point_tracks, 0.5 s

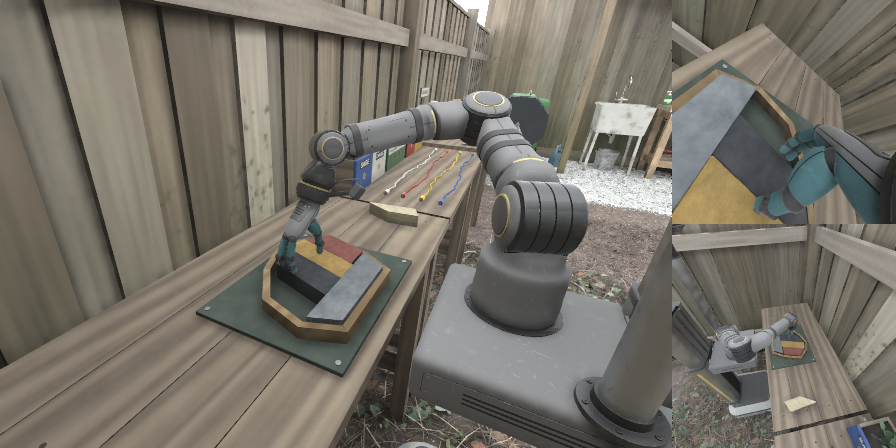R -59 67 685, 12 82 56, -71 46 -53, 58, tips 13 4 105, 18 75 105, 4 74 105. Base. Camera 1260, 3 -91 -42
0: (293.7, 205.0, 0.618)
1: (319.5, 247.1, 0.706)
2: (289.3, 267.5, 0.665)
3: (0.013, 0.004, 0.105)
4: (0.018, 0.075, 0.105)
5: (0.004, 0.074, 0.105)
base: (0.000, 0.000, 0.000)

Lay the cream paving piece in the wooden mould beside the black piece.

0: (321.1, 176.7, 0.650)
1: (330.7, 226.1, 0.735)
2: (291.3, 229.0, 0.702)
3: (0.013, 0.000, 0.105)
4: (0.018, 0.078, 0.105)
5: (0.004, 0.078, 0.105)
